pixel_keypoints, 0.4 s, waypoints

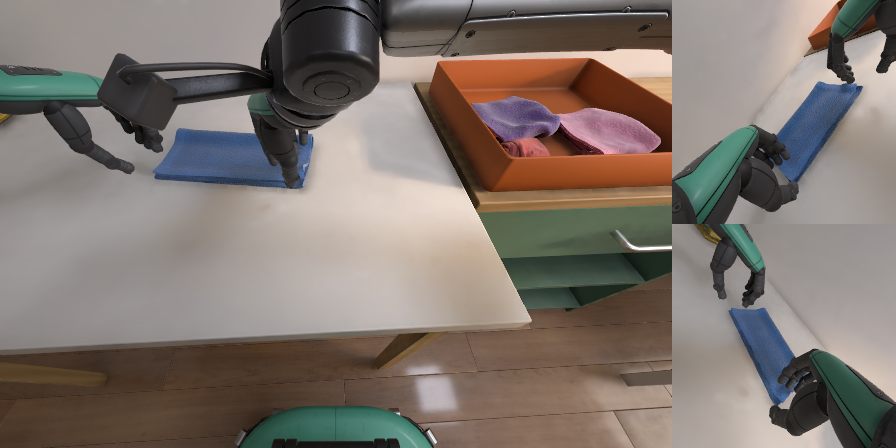R -73 -78 330, -4 52 86, -47 -77 44, 32, tips 15 23 124, 21 70 125, 4 70 125, -12 71 122, -27 73 110. L -288 -102 349, 6 50 86, -47 78 -42, 32, tips 15 -23 124, 21 -70 125, 4 -70 125, -13 -71 122, -28 -72 109. Base. Head 0 32. Camera 1084, 0 -59 -81

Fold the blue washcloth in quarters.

R425271491454430490437390497t500495500i500505500m500505500r500505500l500505500 L206260489t500500500i500500500m500500500r500500500l500500500 B500500500 E502500
